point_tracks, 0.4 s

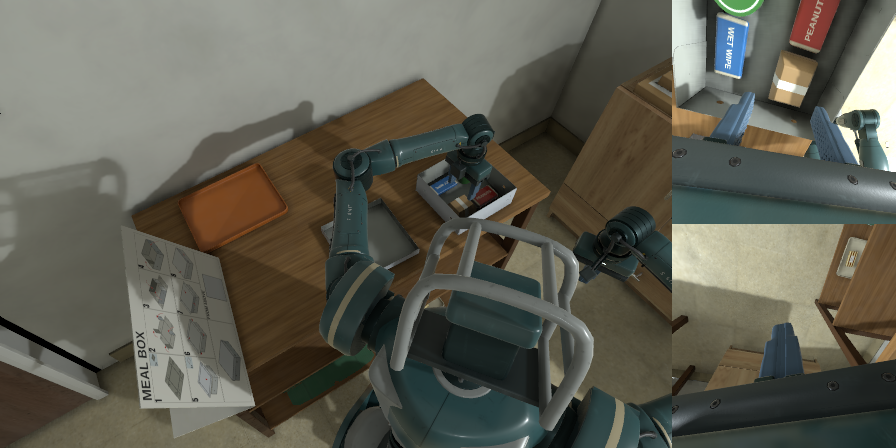R 559 118 994, 8 54 84, -82 -45 36, 0. L 339 -100 1194, 7 55 83, 58 66 -48, 62. Base. Camera 1075, -8 -55 -83
0: (608.1, 249.4, 0.893)
1: (589.2, 277.9, 0.990)
2: (580.1, 273.5, 0.997)
10: (469.0, 155.9, 1.094)
11: (472.0, 195.6, 1.174)
12: (450.1, 176.6, 1.214)
base: (0.000, 0.000, 0.000)

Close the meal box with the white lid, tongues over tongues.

0: (608.2, 249.5, 0.893)
1: (589.3, 277.9, 0.990)
2: (580.2, 273.6, 0.997)
10: (469.1, 155.9, 1.094)
11: (472.0, 195.6, 1.175)
12: (450.2, 176.6, 1.214)
base: (0.029, -0.039, 0.103)
